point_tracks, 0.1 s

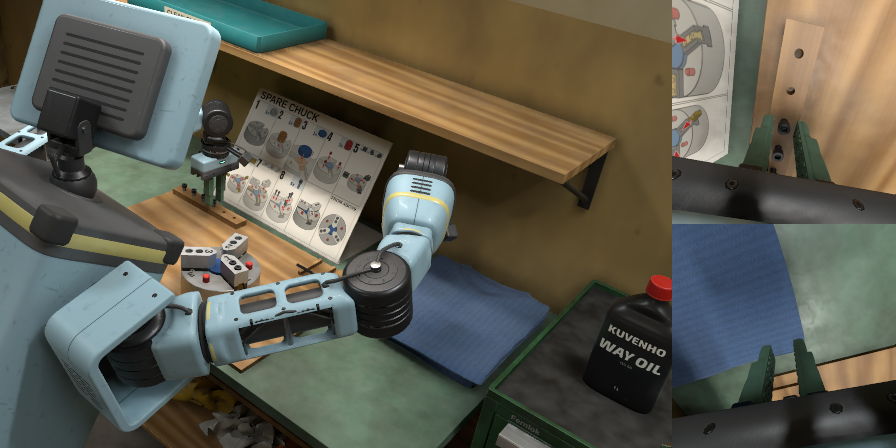R 131 90 1336, -11 86 50, -67 30 -67, 22. L -296 -63 1727, -11 86 50, -65 31 -69, 22. Base. Camera 893, 11 -86 -50
0: (415.4, 215.7, 1.276)
1: (411.5, 267.2, 1.350)
2: (398.0, 274.9, 1.322)
10: (214.7, 152.3, 1.667)
11: (206.5, 199.7, 1.712)
12: (220.0, 194.7, 1.742)
base: (0.000, 0.000, 0.000)

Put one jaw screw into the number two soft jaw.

0: (415.4, 215.7, 1.276)
1: (411.5, 267.3, 1.350)
2: (398.0, 274.9, 1.322)
10: (214.7, 152.3, 1.667)
11: (210.1, 198.4, 1.720)
12: (216.5, 196.0, 1.734)
